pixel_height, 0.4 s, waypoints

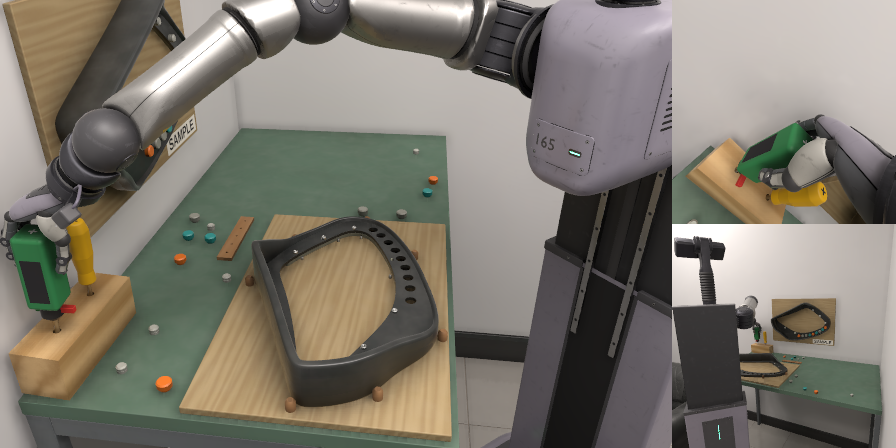R -376 398 621, -12 99 1, -97 -12 19, 43, tips 14 13 105, 18 68 106, 3 70 106, -11 62 102. Base. Camera 583, -1 49 87, 100 1 0

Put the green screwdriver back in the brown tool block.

R037241214500500500512t499493500i500505500m500504500r501512500
